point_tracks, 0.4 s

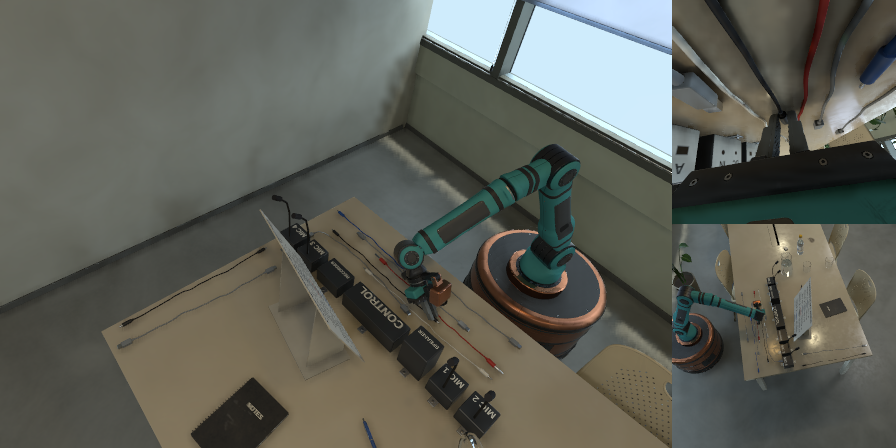R 318 300 1377, 39 90 19, 76 -43 50, 12. Base. Camera 1929, 7 -70 -71
0: (418.7, 282.0, 1.354)
1: (428.2, 316.4, 1.369)
2: (434.5, 311.2, 1.385)
base: (0.000, 0.000, 0.000)

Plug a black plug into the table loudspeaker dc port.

0: (421.6, 277.7, 1.334)
1: (432.2, 311.9, 1.351)
2: (436.2, 308.7, 1.361)
